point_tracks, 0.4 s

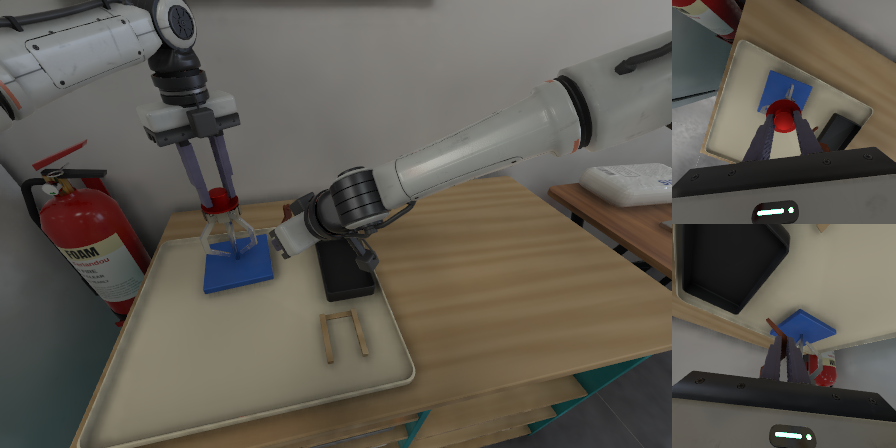R -105 34 540, -52 25 82, -70 44 -57, 10. L -220 -55 511, 0 78 63, 69 -45 56, 35. Base. Camera 472, 0 -78 -63
0: (308.5, 225.9, 0.442)
1: (287.8, 236.9, 0.549)
2: (275.4, 244.2, 0.531)
10: (196.0, 129.4, 0.436)
11: (230.2, 187.9, 0.527)
12: (202.3, 199.6, 0.496)
base: (0.000, 0.000, 0.000)

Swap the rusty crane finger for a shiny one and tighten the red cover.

0: (308.5, 225.9, 0.441)
1: (285.8, 238.0, 0.546)
2: (277.5, 242.9, 0.534)
10: (195.3, 129.3, 0.436)
11: (221.4, 193.7, 0.511)
12: (211.0, 193.0, 0.513)
